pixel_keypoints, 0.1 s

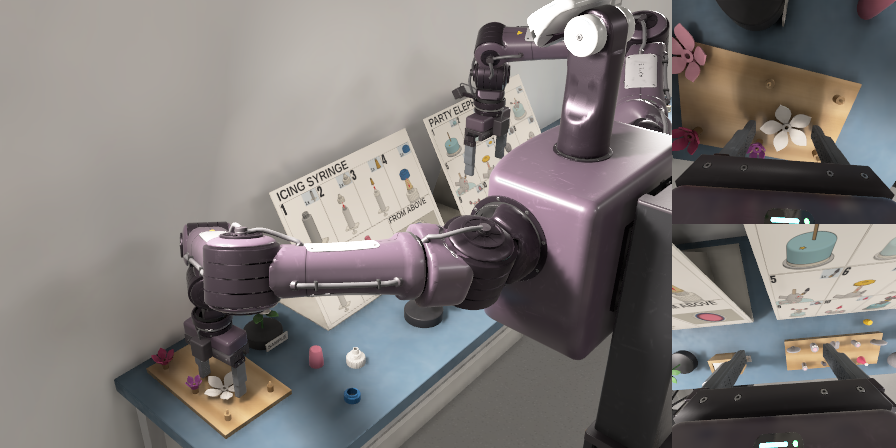R 342 -144 1675, 3 87 50, 70 -38 61, 110. L -204 278 1307, 4 87 50, 80 28 -54, 79. Base. Camera 922, -3 -87 -50

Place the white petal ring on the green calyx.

R651332500 L378656502406751503367719502 B500500500
